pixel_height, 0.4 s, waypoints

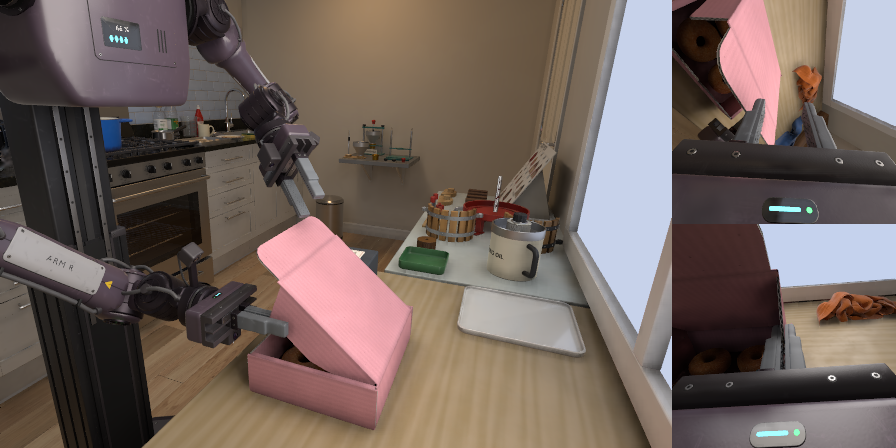R -70 305 488, 93 1 -36, -36 -1 -93, 2. L -41 161 631, 45 66 -60, 48 -74 -46, 42. Base. Camera 424, 1 30 95, 100 -2 0

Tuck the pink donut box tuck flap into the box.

R280325119501500501498 L310214248495483528500 B500500500
